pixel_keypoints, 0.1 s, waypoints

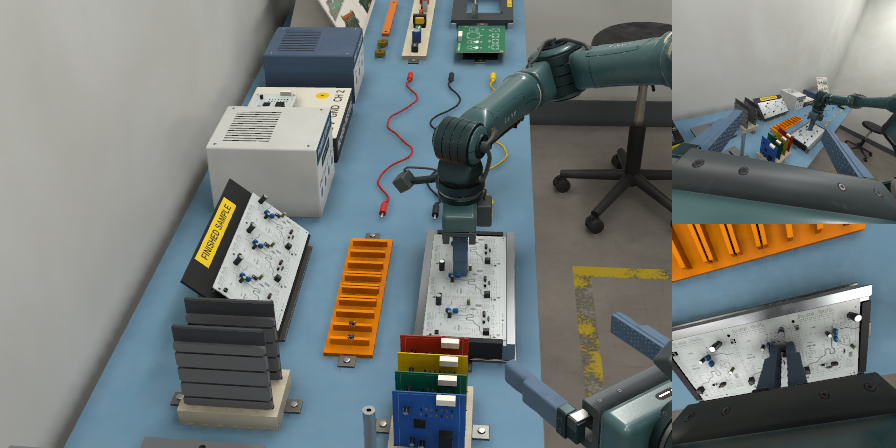R 186 61 1436, 7 84 54, 14 -54 83, 9. L 208 112 843, -49 -39 78, 87 -30 39, 110. Base. Camera 881, -5 -84 -54

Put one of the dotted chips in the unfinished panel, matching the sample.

R621452499622564497623544500 L837801500 B500500500
